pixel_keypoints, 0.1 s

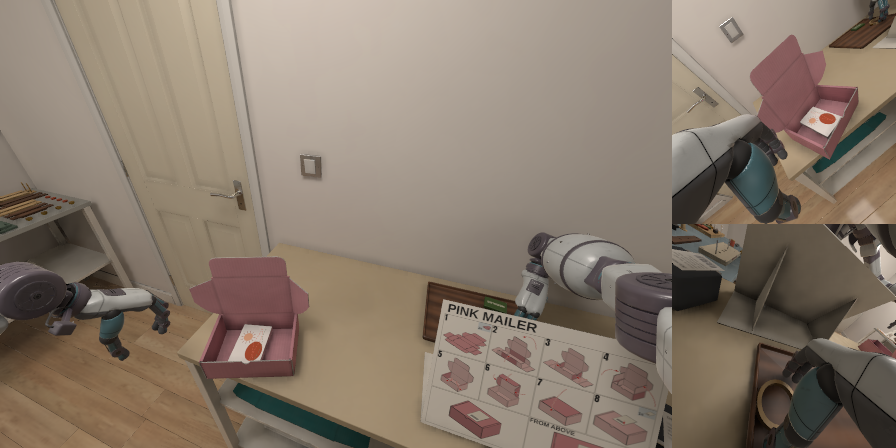R 576 316 841, -1 85 52, -69 37 -62, 94, tips 21 1 154, 30 115 155, 6 115 155. L -454 268 630, -3 89 45, -46 38 -80, 62, tips 21 -17 154, 30 -99 155, 6 -99 155. Base. Camera 1542, 0 -85 -52

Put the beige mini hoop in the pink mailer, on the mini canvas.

R696612506685635509676671503i500500499m500499500 L291610499286691494325650503t500501500i500499500m500499500 B500500500
